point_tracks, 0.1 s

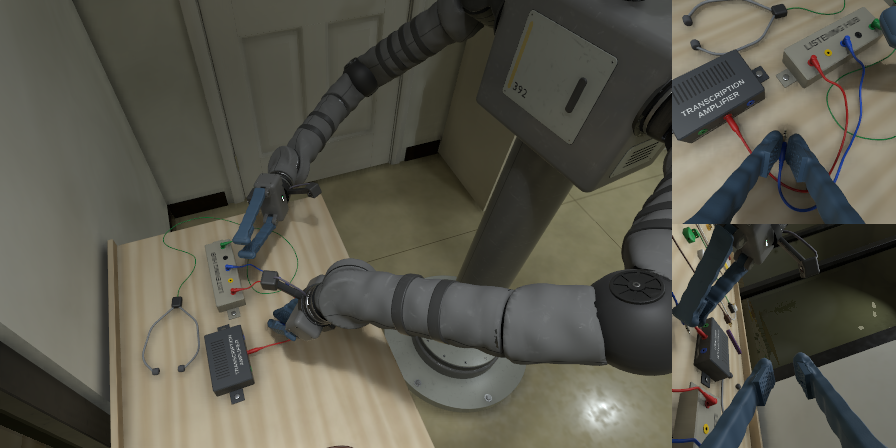R -169 40 795, -25 68 -69, -12 -73 -67, 22. L -106 183 803, -51 34 79, 41 -71 57, 5. Camera 784, 0 -63 -78
0: (267.6, 202.7, 0.878)
1: (247.6, 251.8, 0.810)
2: (241.8, 236.2, 0.781)
10: (307.8, 308.5, 0.708)
11: (281.8, 314.3, 0.810)
12: (275.4, 325.6, 0.796)

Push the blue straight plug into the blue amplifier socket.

0: (267.5, 202.7, 0.878)
1: (247.6, 251.8, 0.810)
2: (241.7, 236.1, 0.781)
10: (305.9, 309.6, 0.707)
11: (280.0, 313.9, 0.810)
12: (273.0, 325.0, 0.795)
